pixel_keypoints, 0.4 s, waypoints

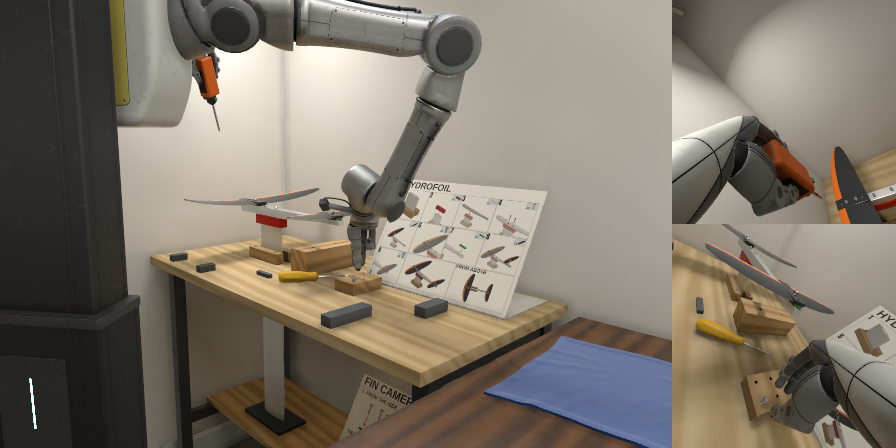R 54 93 1274, 0 97 22, 11 -22 97, 22, tips 15 32 134, 26 69 135, 7 70 135, -11 44 71. L -369 -420 1483, 15 84 52, -54 51 -67, 36, tips 14 -25 134, 26 -76 136, 7 -77 136, -12 -67 131. Base. Camera 391, 0 -99 -17

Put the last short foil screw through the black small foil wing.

R516504507515579505518570510t500500500r500500500 L358213500365281504375275497t508463487i498520494m499516494r500499500 B500500500
